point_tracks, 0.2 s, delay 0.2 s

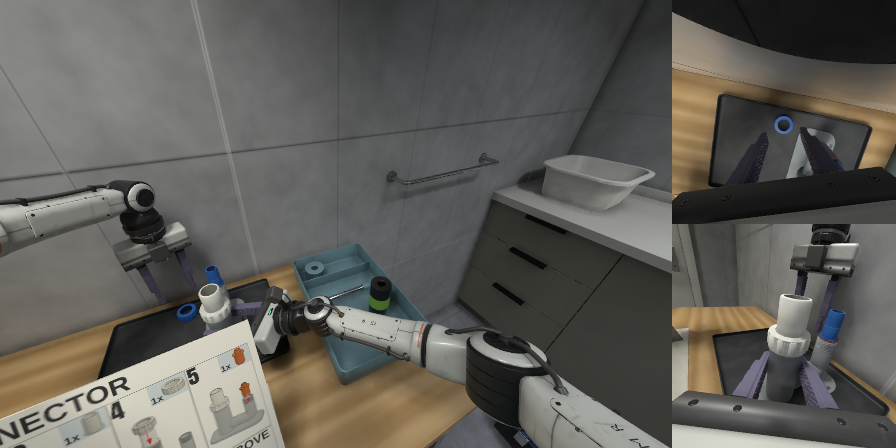R -271 230 561, -94 18 30, 17 -52 84, 51. L -400 166 608, 0 85 53, 68 -39 62, 58. Base. Camera 566, 0 -85 -53
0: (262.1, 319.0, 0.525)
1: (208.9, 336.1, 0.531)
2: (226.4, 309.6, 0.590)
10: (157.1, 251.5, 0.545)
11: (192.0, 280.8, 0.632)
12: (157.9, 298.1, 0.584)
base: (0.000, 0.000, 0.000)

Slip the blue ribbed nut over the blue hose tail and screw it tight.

0: (262.1, 319.0, 0.525)
1: (211.7, 331.8, 0.540)
2: (224.0, 313.1, 0.582)
10: (160.0, 258.7, 0.555)
11: (193.2, 285.3, 0.646)
12: (161.6, 304.9, 0.592)
